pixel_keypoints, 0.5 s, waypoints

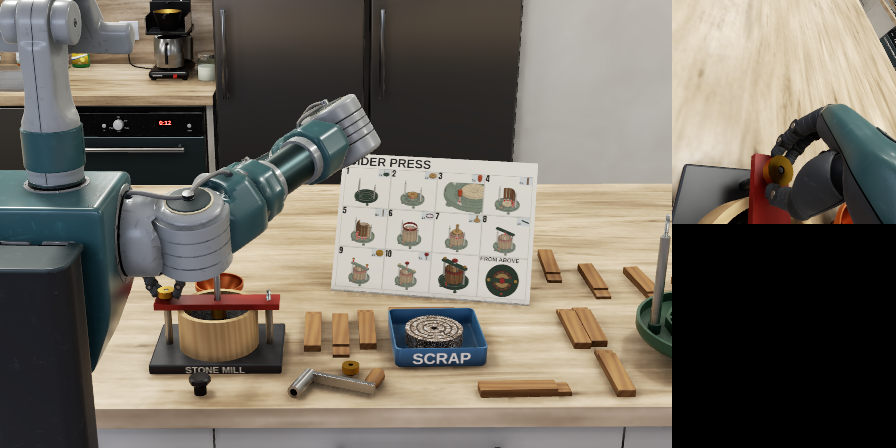R -314 121 1809, -2 94 33, -92 -14 36, 24, tips 13 25 124, 24 64 125, 6 65 125, -10 41 57, -22 41 52. Base. Camera 879, 0 -94 -35

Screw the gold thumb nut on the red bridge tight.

R327507500335601500326595501t506518495i499494499m500495498r500503498l500500500 B500500500
